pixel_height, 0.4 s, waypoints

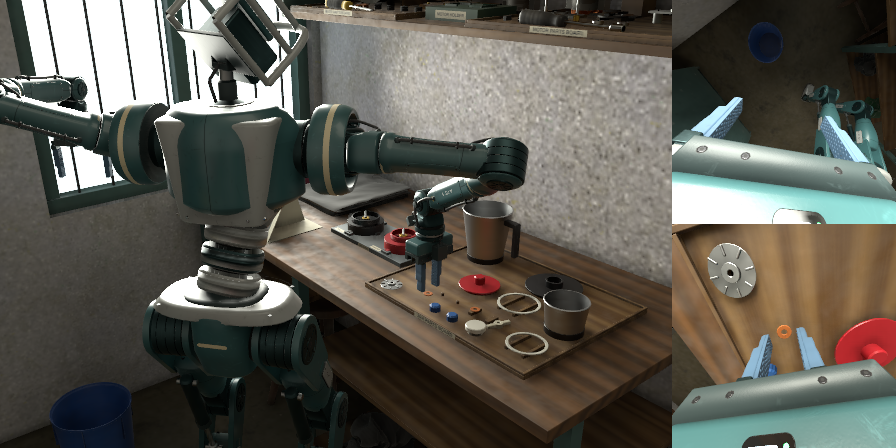R 199 741 1433, 0 100 0, 81 0 59, 36. L -644 494 1608, -1 100 -1, 100 0 -7, 110. Base. Camera 779, -1 38 93, 100 3 0

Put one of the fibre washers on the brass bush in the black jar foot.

R427289020500501500500 L084171285 B500500500
